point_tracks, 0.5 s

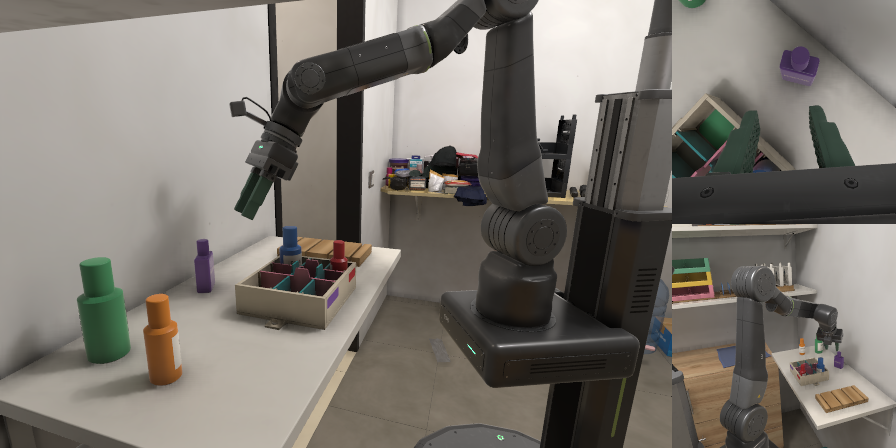R -156 -26 678, -44 90 -1, -46 -22 86, 40. Camera 284, 0 -97 -25
0: (275.8, 146.0, 0.679)
1: (249.7, 211.2, 0.652)
2: (240.5, 204.7, 0.704)

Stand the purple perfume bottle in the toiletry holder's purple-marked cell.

0: (242.2, 159.9, 0.686)
1: (217.4, 225.3, 0.656)
2: (207.3, 218.2, 0.705)
